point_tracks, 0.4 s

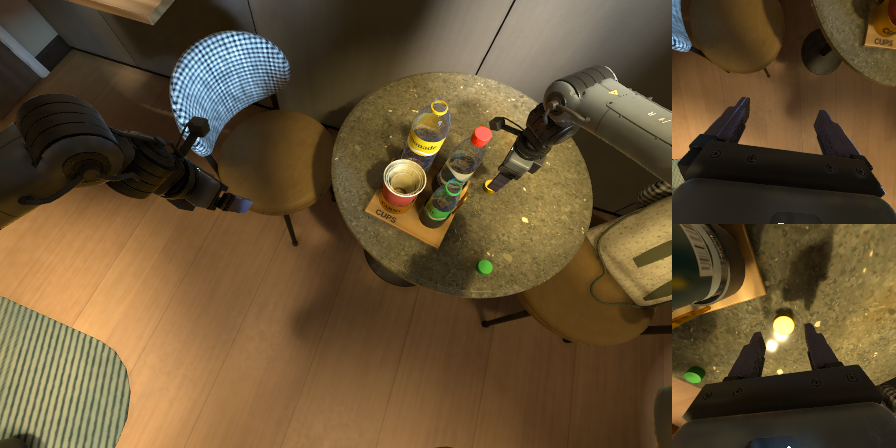R 425 -121 790, 0 36 93, 58 -76 30, 56. L -220 -63 606, 20 7 98, 82 53 -21, 91. Base. Camera 1542, 0 -36 -93
0: (526.1, 148.7, 0.678)
1: (492.7, 186.8, 0.778)
2: (505.0, 165.8, 0.801)
10: (182.5, 178.7, 0.488)
11: (245.5, 205.9, 0.594)
12: (203.7, 177.4, 0.617)
base: (0.000, 0.000, 0.000)

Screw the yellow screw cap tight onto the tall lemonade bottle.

0: (516.0, 158.4, 0.715)
1: (489.0, 188.1, 0.822)
2: (494.7, 178.6, 0.832)
10: (238.7, 177.2, 0.513)
11: (297.4, 193.4, 0.612)
12: (256.9, 164.6, 0.638)
